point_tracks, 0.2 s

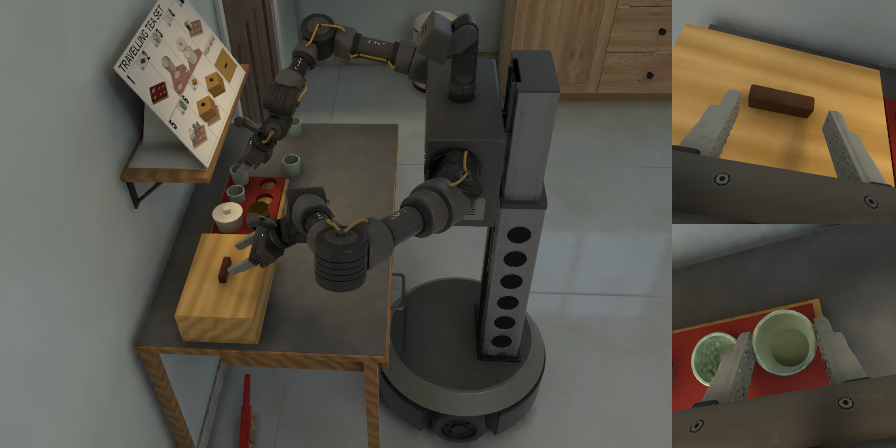R -283 -160 2023, -59 55 59, 10 -68 72, 51. L -235 80 1654, -78 40 48, 10 -68 72, 72. Base. Camera 2083, -6 -73 -68
0: (259.7, 142.9, 1.952)
1: (235.7, 175.9, 1.997)
2: (240.5, 160.7, 2.049)
10: (273.5, 236.9, 1.596)
11: (240.2, 242.9, 1.687)
12: (232.5, 270.6, 1.621)
base: (0.000, 0.000, 0.000)

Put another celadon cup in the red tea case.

0: (259.6, 142.9, 1.952)
1: (235.8, 175.7, 1.998)
2: (240.4, 161.0, 2.048)
10: (273.6, 236.9, 1.596)
11: (240.3, 242.8, 1.687)
12: (232.6, 270.6, 1.621)
